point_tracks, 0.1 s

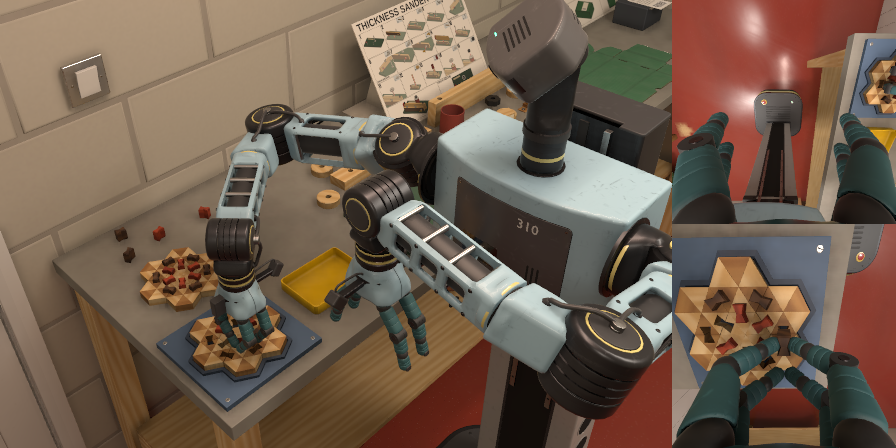R -156 197 1274, 3 79 61, 70 42 -58, 6, tips 19 -11 131, 19 11 130, -19 8 129, -19 -8 129. L 59 149 1037, 3 79 61, -70 -42 58, 112, tips 19 66 131, 19 -66 131, -19 -66 131, -19 66 131. Base. Camera 1001, -3 -79 -61
0: (237.1, 286.1, 1.200)
1: (240.3, 333.5, 1.281)
2: (249.7, 341.1, 1.266)
3: (0.019, -0.011, 0.131)
4: (0.019, 0.011, 0.130)
5: (-0.019, 0.008, 0.129)
6: (-0.019, -0.008, 0.129)
10: (377.1, 264.6, 0.964)
11: (343.9, 306.2, 1.076)
12: (412.6, 353.3, 0.999)
13: (0.019, 0.066, 0.131)
14: (0.019, -0.066, 0.131)
15: (-0.019, -0.066, 0.131)
16: (-0.019, 0.066, 0.131)
base: (0.000, 0.000, 0.000)

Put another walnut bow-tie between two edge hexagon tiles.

0: (237.2, 287.3, 1.202)
1: (240.7, 335.5, 1.281)
2: (248.0, 341.4, 1.270)
3: (0.019, -0.009, 0.130)
4: (0.019, 0.008, 0.129)
5: (-0.019, 0.009, 0.129)
6: (-0.019, -0.007, 0.129)
10: (376.9, 264.7, 0.964)
11: (343.8, 306.3, 1.076)
12: (412.5, 353.4, 0.999)
